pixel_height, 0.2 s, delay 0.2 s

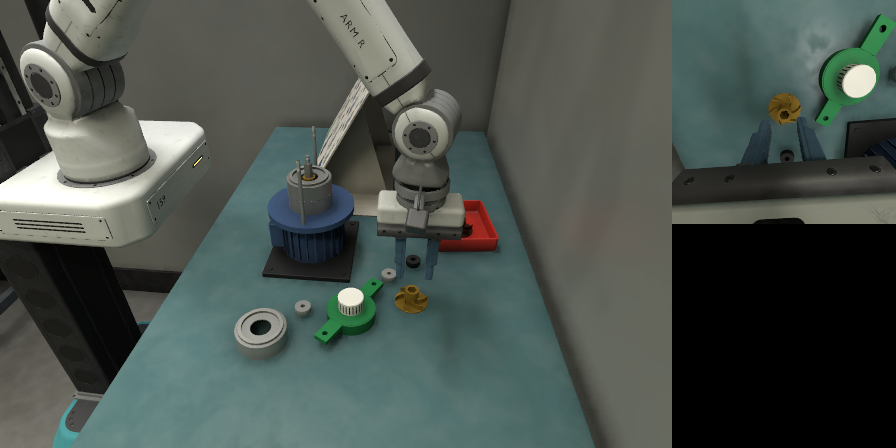R 103 423 484, 0 100 0, -99 0 14, 30. Base. Camera 491, -2 57 82, 100 3 0

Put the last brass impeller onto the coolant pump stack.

R412278048499500501500 B500500500
